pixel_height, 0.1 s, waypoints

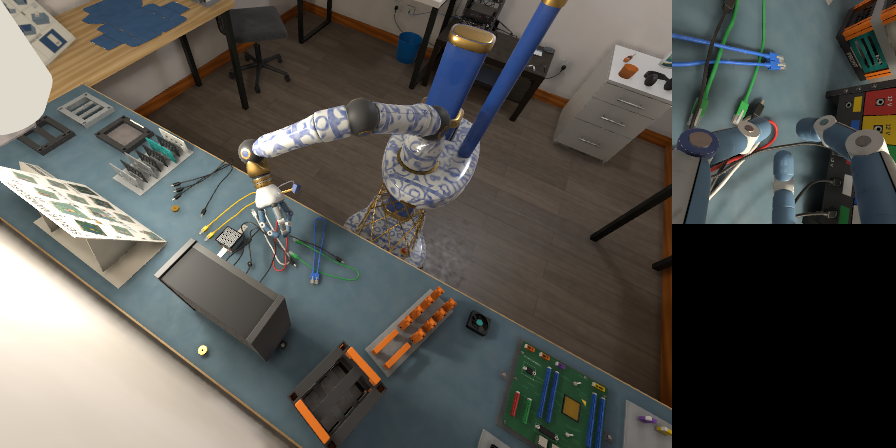R -109 833 476, 36 66 -66, -60 -38 -70, 25, tips 0 -21 147, 18 10 147, -18 10 146. Base. Camera 953, 6 85 52, 100 -7 0

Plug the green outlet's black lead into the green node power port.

R284245062502481501501t500500500i500500500m500500501 B500499500
